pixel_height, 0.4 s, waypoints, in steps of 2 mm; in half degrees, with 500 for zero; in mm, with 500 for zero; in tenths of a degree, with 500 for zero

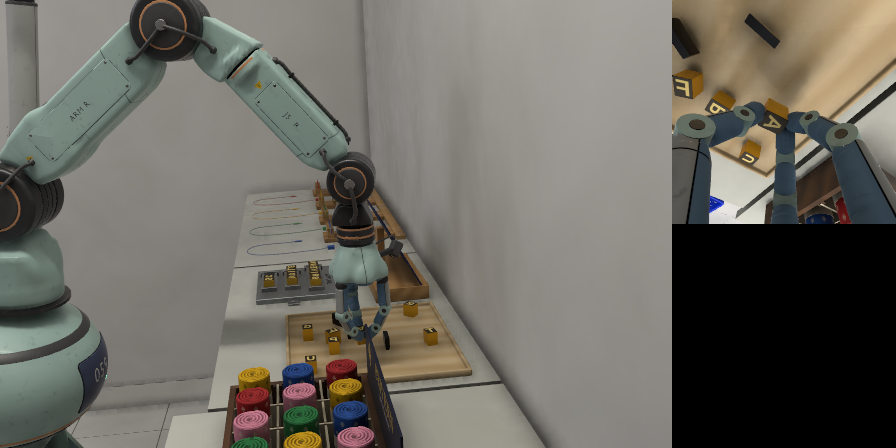R 13 461 1067, 1 100 0, 23 0 -97, 14, tips 0 -27 147, 7 6 147, -7 6 147. Base. Camera 1326, -2 25 97, 100 6 0

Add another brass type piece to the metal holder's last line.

R327300434500448500486t500515494i497490496m502492497 B500500500
